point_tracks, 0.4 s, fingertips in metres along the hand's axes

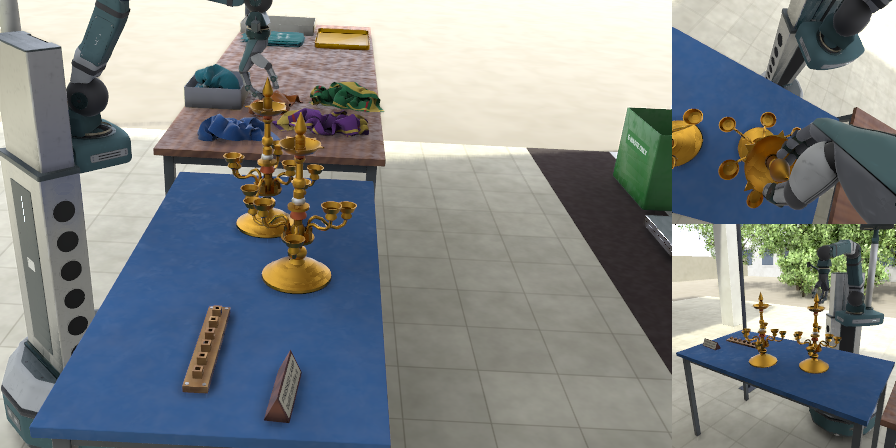R -185 -362 2003, 53 83 17, -78 41 47, 38, tips 15 20 124, 21 73 125, 4 73 125. Base. Camera 931, 4 -91 -42
0: (241.6, 49.9, 1.982)
1: (274.3, 83.3, 1.989)
2: (258.5, 93.9, 2.016)
3 thumb: (0.015, 0.020, 0.124)
4 index: (0.021, 0.073, 0.125)
5 middle: (0.004, 0.073, 0.125)
base: (0.000, 0.000, 0.000)

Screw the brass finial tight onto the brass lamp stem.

0: (241.7, 49.9, 1.982)
1: (272.8, 84.3, 1.992)
2: (260.2, 92.7, 2.013)
3 thumb: (0.016, 0.030, 0.123)
4 index: (0.021, 0.067, 0.124)
5 middle: (0.004, 0.068, 0.125)
